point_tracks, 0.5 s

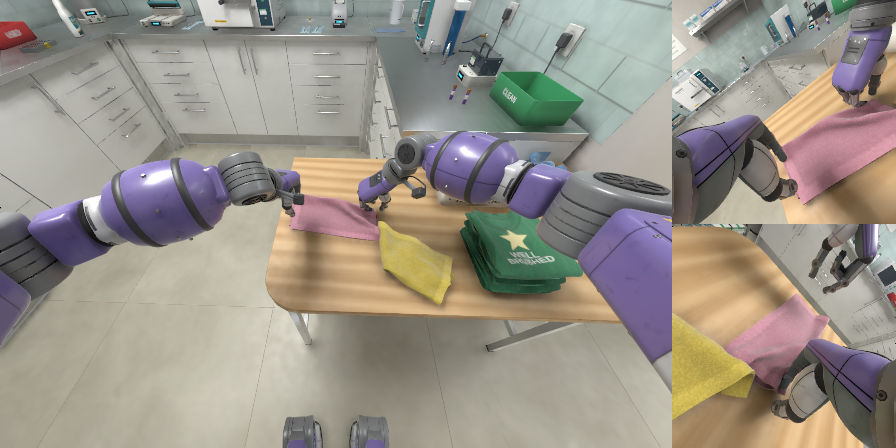R 116 -46 659, 25 44 87, -97 8 24, 10, tips 15 29 125, 15 63 125, 6 44 75, -10 40 66. L -107 -47 576, 2 55 83, -17 82 -54, 17, tips 15 -25 124, 15 -69 125, 6 -43 74, -10 -40 66. Base. Head 0 52. Camera 1309, 0 -62 -78
0: (369.9, 183.1, 0.555)
1: (379.5, 206.8, 0.655)
2: (369.4, 207.7, 0.662)
3: (0.015, 0.029, 0.125)
4: (0.015, 0.063, 0.125)
5: (0.006, 0.044, 0.075)
6: (-0.010, 0.040, 0.066)
10: (283.8, 169.5, 0.476)
11: (291.5, 210.2, 0.566)
12: (295.4, 199.1, 0.586)
13: (0.015, -0.025, 0.124)
14: (0.015, -0.069, 0.125)
15: (0.006, -0.043, 0.074)
16: (-0.010, -0.040, 0.066)
base: (0.000, 0.000, 0.000)
head: (-0.002, 0.902)

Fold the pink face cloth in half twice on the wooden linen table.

0: (381.5, 170.3, 0.519)
1: (386.7, 201.0, 0.618)
2: (373.6, 201.6, 0.623)
3: (0.016, 0.028, 0.125)
4: (0.015, 0.068, 0.125)
10: (284.0, 169.4, 0.476)
11: (291.6, 210.1, 0.566)
12: (295.5, 199.0, 0.586)
15: (0.006, -0.043, 0.075)
16: (-0.010, -0.041, 0.065)
